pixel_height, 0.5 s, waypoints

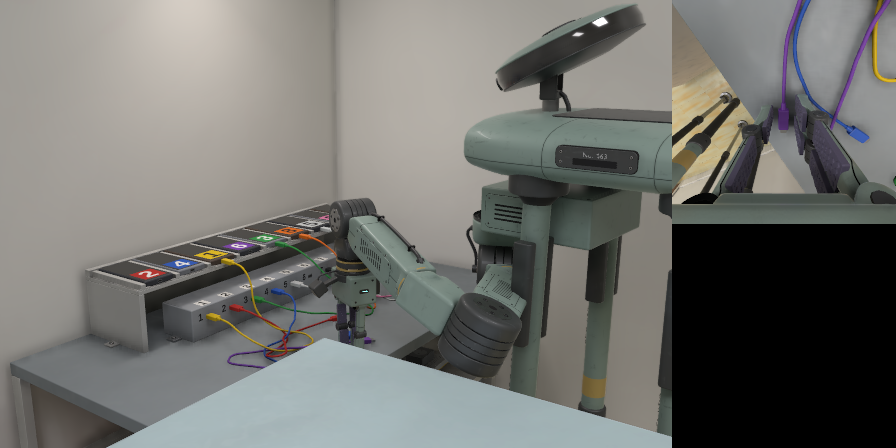R 25 545 1285, 0 100 0, -42 0 91, 25. Base. Camera 570, 0 23 97, 100 2 0

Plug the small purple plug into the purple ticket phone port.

R354348020500499500475 B500499500
